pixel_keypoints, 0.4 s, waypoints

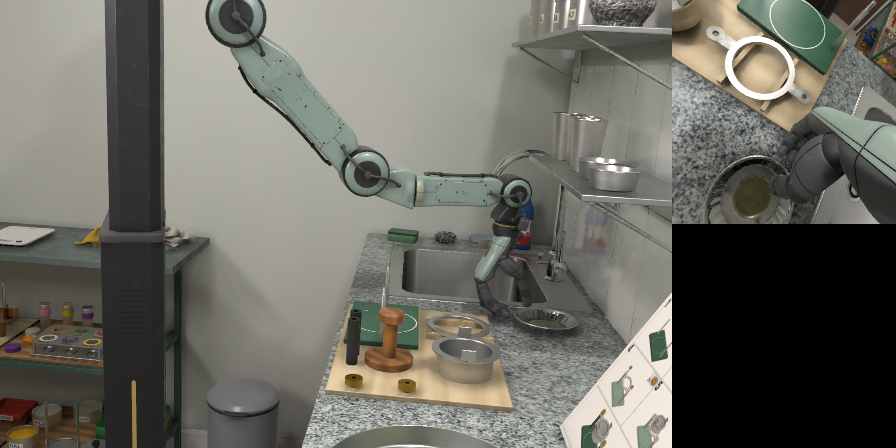R 406 186 1613, 52 85 9, -84 48 25, 34, tips 19 29 149, 27 83 150, 5 83 150, -16 84 145. Base. Camera 1466, 5 -97 -22

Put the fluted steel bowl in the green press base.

R651562501685623503665637501t500499500i500500501m500499500r500499500 B500500500
